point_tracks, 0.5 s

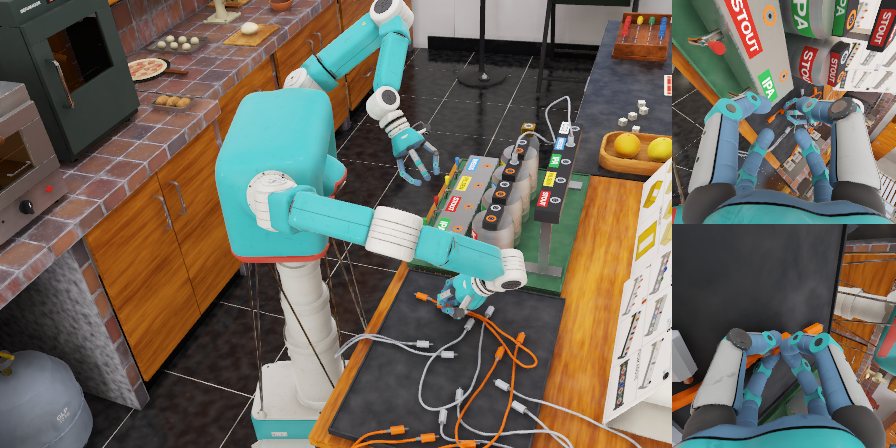R 252 184 1574, -51 42 75, -13 -90 42, 5, tips 0 -12 121, 4 0 117, 0 6 117, -16 0 123. L 226 -120 1694, 51 86 -5, 85 -51 -16, 36, tips 0 25 123, 25 0 123, 0 -24 123, -25 0 123. Base. Camera 1138, -11 -80 -59
0: (477.9, 284.2, 1.484)
1: (444.6, 307.4, 1.569)
2: (442.5, 297.3, 1.579)
3: (0.000, -0.012, 0.121)
4: (0.004, 0.000, 0.117)
5: (0.000, 0.006, 0.117)
6: (-0.016, 0.000, 0.123)
10: (400.9, 134.0, 1.700)
11: (435.1, 169.1, 1.689)
12: (415.7, 180.8, 1.698)
13: (0.000, 0.025, 0.123)
14: (0.025, 0.000, 0.123)
15: (0.000, -0.024, 0.123)
16: (-0.025, 0.000, 0.123)
base: (0.000, 0.000, 0.000)

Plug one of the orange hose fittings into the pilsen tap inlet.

0: (478.0, 283.6, 1.481)
1: (444.4, 306.1, 1.567)
2: (442.7, 297.9, 1.576)
3: (0.000, 0.020, 0.093)
4: (-0.027, 0.000, 0.083)
5: (0.000, -0.027, 0.082)
6: (0.029, 0.000, 0.075)
10: (401.2, 134.0, 1.700)
11: (435.3, 169.3, 1.688)
12: (416.0, 180.8, 1.699)
14: (0.026, 0.000, 0.124)
16: (-0.024, 0.000, 0.123)
